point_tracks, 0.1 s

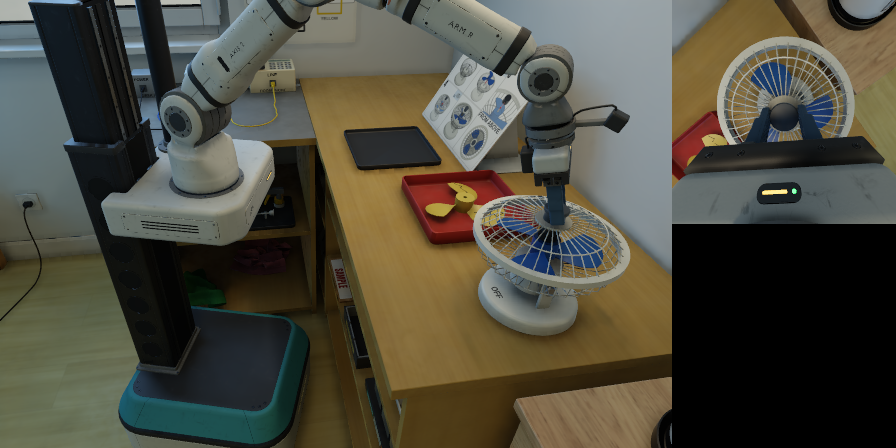R 362 -23 771, 28 85 44, -41 52 -75, 39. Base. Camera 630, 2 -81 -58
0: (550.7, 140.6, 0.719)
1: (557.9, 200.3, 0.793)
2: (555.9, 218.2, 0.749)
base: (0.000, 0.000, 0.000)

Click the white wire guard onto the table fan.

0: (548.2, 152.8, 0.730)
1: (554.2, 212.0, 0.801)
2: (552.4, 227.2, 0.765)
